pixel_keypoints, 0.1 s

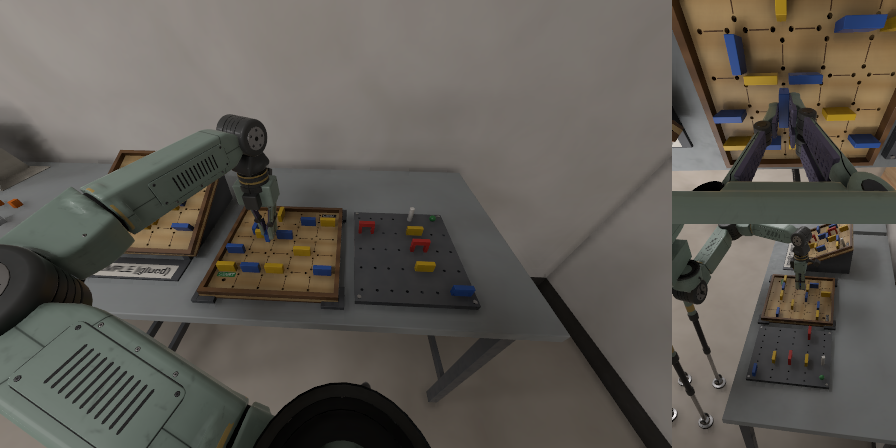R -179 13 608, 0 74 67, 100 5 -6, 11. Base. Camera 496, 0 -74 -67

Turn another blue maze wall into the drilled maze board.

R422452507429508505436508507 B500500500
